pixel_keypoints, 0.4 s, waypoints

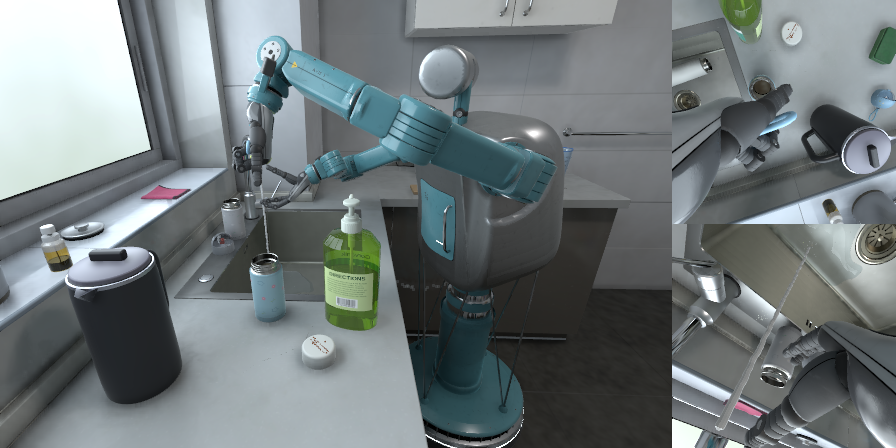R -217 -123 1081, -98 -18 -3, -18 96 22, 94, tips 15 -8 124, 21 102 126, 4 101 126. L -210 -104 607, -81 54 -25, -40 -81 -43, 0, tips 65 -96 79, 22 -47 62, 5 -46 58. Base. Camera 695, -1 -92 -39

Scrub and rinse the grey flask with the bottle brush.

R458443471420413436419454481t500501501i500500500m500500500 L439365501379405501385419501t499500500i501498495m500497496 B500501500
